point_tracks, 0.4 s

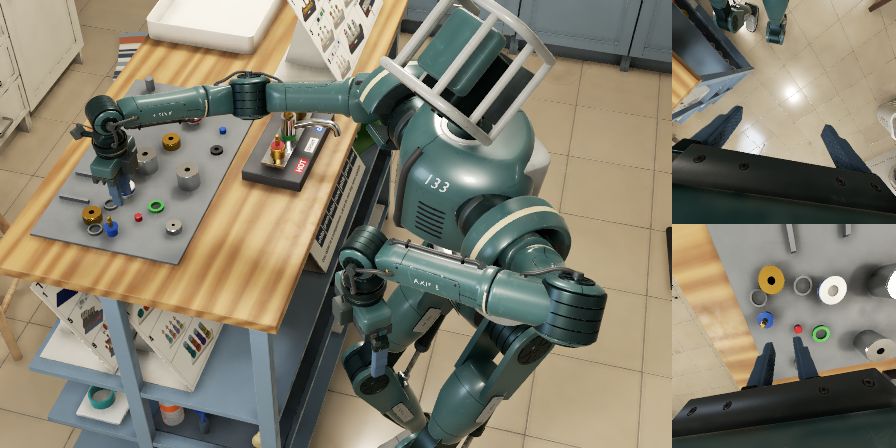R -445 -62 2005, 1 71 70, 28 -68 68, 26. L 41 188 1543, 0 70 71, 41 65 -64, 110. Base. Camera 1485, 0 -70 -71
0: (110.9, 149.2, 1.920)
1: (115.9, 200.7, 1.989)
2: (125.6, 186.1, 2.020)
10: (362.3, 291.2, 1.458)
11: (378.5, 370.7, 1.501)
12: (343.8, 311.6, 1.585)
base: (0.000, 0.000, 0.000)

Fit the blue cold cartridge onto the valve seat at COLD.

0: (94.4, 160.9, 1.912)
1: (100.1, 212.1, 1.981)
2: (110.0, 197.3, 2.013)
10: (362.3, 291.3, 1.458)
11: (378.6, 370.7, 1.501)
12: (343.9, 311.6, 1.585)
